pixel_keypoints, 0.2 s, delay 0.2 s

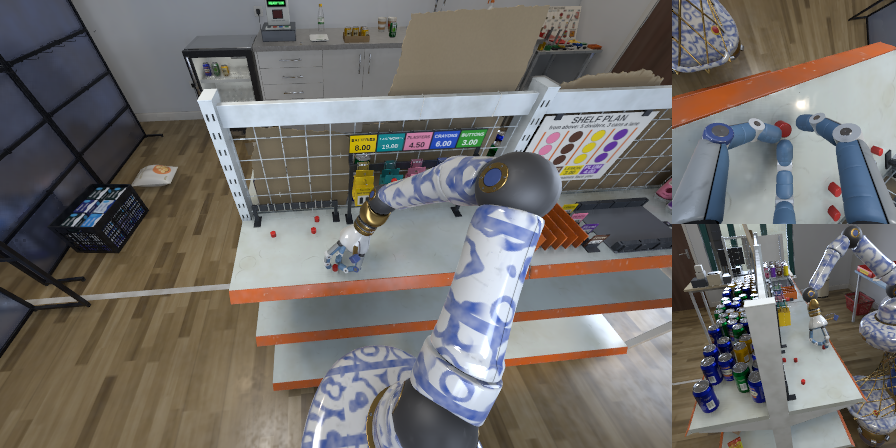R 2 120 793, -46 72 51, -71 -65 27, 15, tips 0 -12 133, 21 12 147, -8 6 131. Base. Camera 682, 0 -68 -73

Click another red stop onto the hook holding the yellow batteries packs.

R519522513505571511494556513t500499500i500500500m500500500 B500500500
